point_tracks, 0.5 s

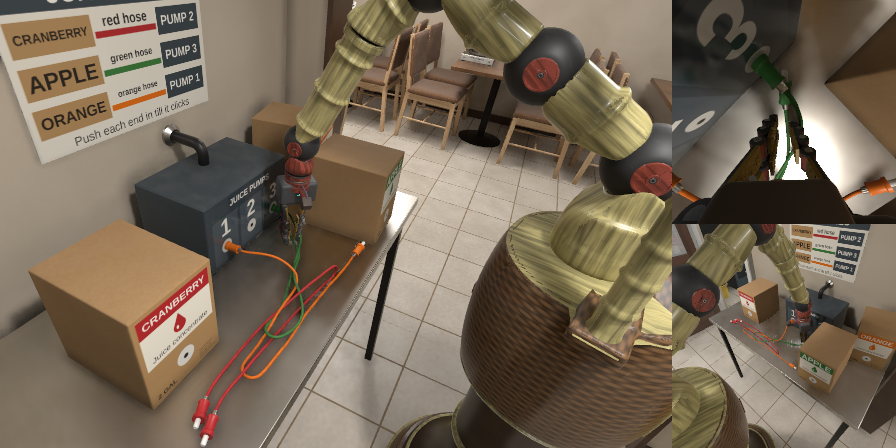R -121 26 1084, -16 76 63, 91 -13 39, 18. Base. Camera 686, 9 -81 -58
0: (294.2, 197.3, 1.008)
1: (283.1, 233.8, 1.077)
2: (296.6, 231.8, 1.092)
base: (0.000, 0.000, 0.000)

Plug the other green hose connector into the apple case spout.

0: (294.6, 197.7, 1.008)
1: (286.6, 233.7, 1.081)
2: (293.7, 232.7, 1.089)
